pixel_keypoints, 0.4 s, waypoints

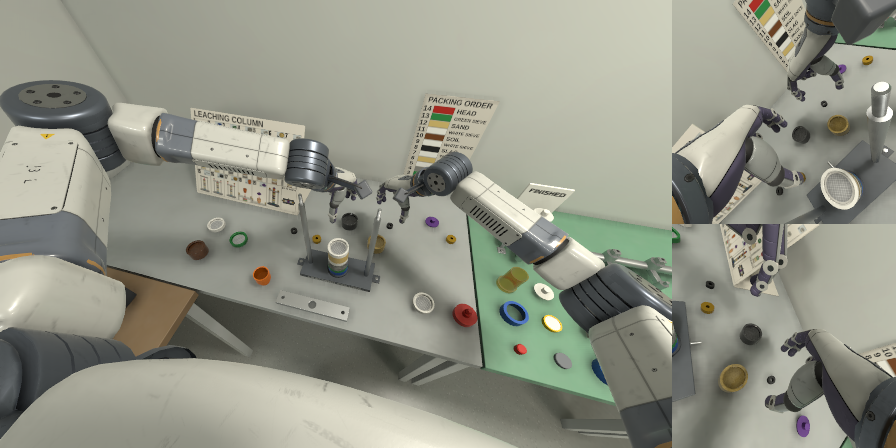R 161 -43 692, 0 63 78, -51 -67 54, 76, tips 14 2 124, 24 92 125, 6 92 125, -10 40 66, -21 39 60. L 16 -46 614, 0 62 79, -50 68 -53, 77, tips 15 -1 125, 24 -93 126, 6 -92 125, -10 -40 64, -22 -39 59. Base. Head 15 51. Camera 654, 0 -63 -78

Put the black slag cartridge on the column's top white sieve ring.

R528436614534495601515463599t500500500i500500500m500500500r500500499l500500500 L451391599447461591468434575t500500500i500500500m500500500r500500501l501500501 B500500500
